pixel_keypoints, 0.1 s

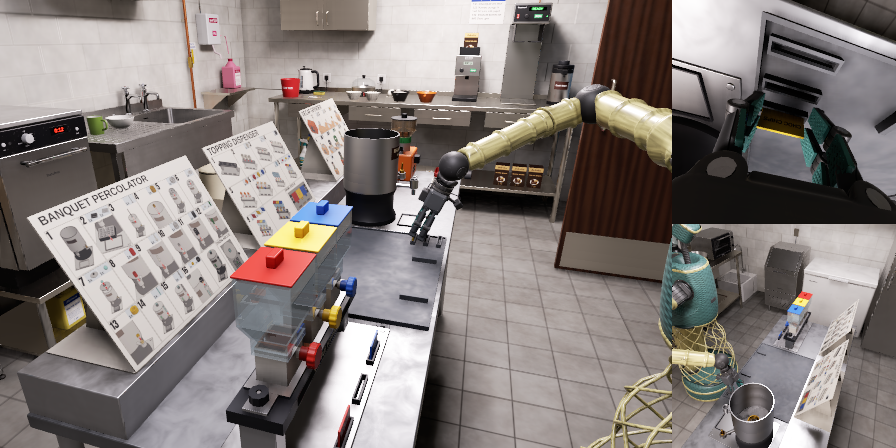R 265 18 1455, -36 82 45, -29 36 -89, 59. Base. Camera 614, 0 -93 -38

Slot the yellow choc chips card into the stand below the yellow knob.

R599458499583499495580511502 B500500500
